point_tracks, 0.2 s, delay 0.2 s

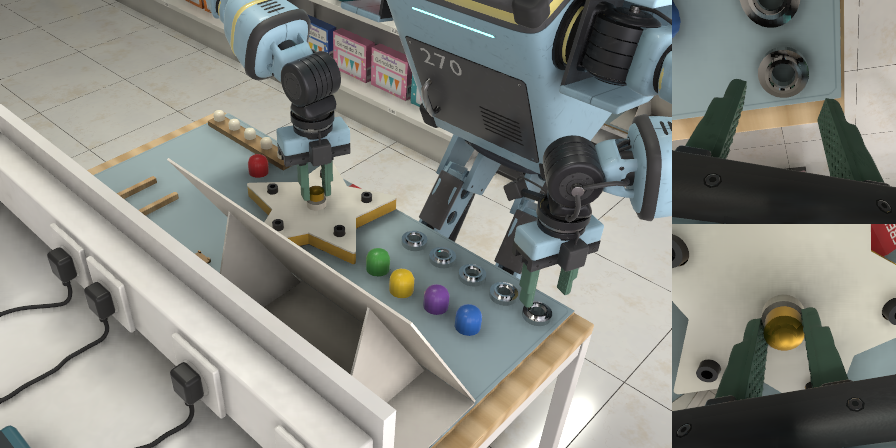R -34 -58 1258, 2 79 62, 95 -22 24, 27. L 303 96 1066, 1 79 62, 92 -25 30, 54. Base. Camera 809, -1 -78 -62
0: (312.1, 127.7, 1.184)
1: (301.7, 191.6, 1.252)
2: (328.0, 186.0, 1.263)
10: (559.6, 224.5, 0.992)
11: (566.3, 282.8, 1.077)
12: (523.1, 296.8, 1.055)
base: (0.000, 0.000, 0.000)

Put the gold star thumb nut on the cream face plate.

0: (311.6, 129.3, 1.185)
1: (302.1, 189.7, 1.261)
2: (326.7, 190.5, 1.258)
10: (559.2, 225.0, 0.992)
11: (566.1, 283.1, 1.077)
12: (522.8, 297.2, 1.055)
